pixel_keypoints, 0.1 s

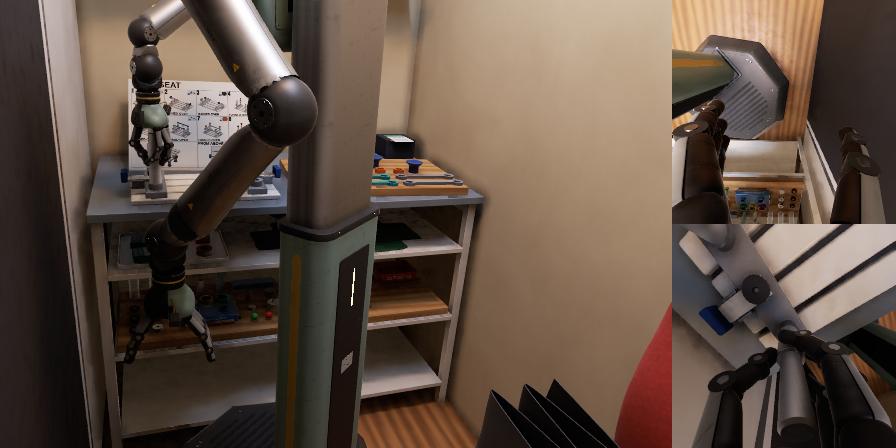R -485 -172 1464, -6 93 36, 98 13 -15, 26, tips 0 -15 144, 23 3 144, 0 28 146, -23 0 144. L -319 247 1076, -7 94 33, -95 3 -30, 126, tips 0 76 145, 23 -74 147, 0 -74 147, -23 -74 147. Base. Camera 1301, 6 -93 -35

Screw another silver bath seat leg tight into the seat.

R315333501313399505320403498t500519491i500496498m500484497r500495498 L334606500 B500500500
